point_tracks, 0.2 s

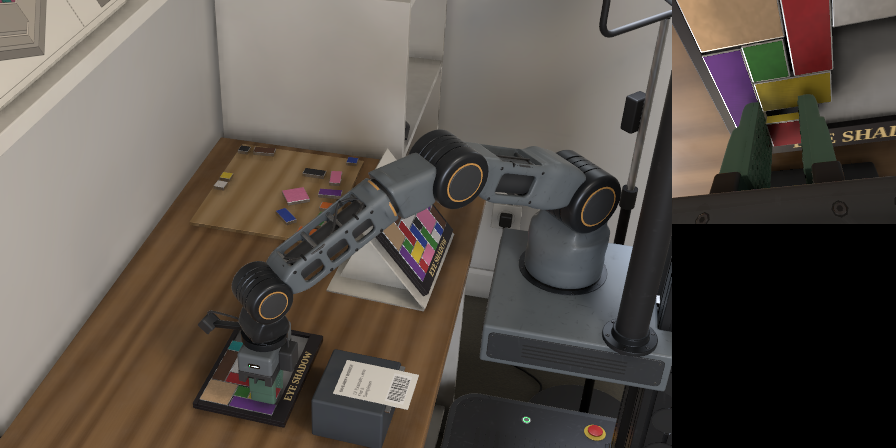R -107 255 1525, 0 83 56, 28 -54 80, 22. Base. Camera 1111, 1 -82 -57
0: (263.1, 327.4, 1.457)
1: (261.5, 395.8, 1.508)
2: (270.5, 377.5, 1.542)
base: (0.000, 0.000, 0.000)

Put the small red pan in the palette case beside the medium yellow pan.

0: (263.1, 329.3, 1.459)
1: (263.8, 392.6, 1.519)
2: (268.2, 383.9, 1.535)
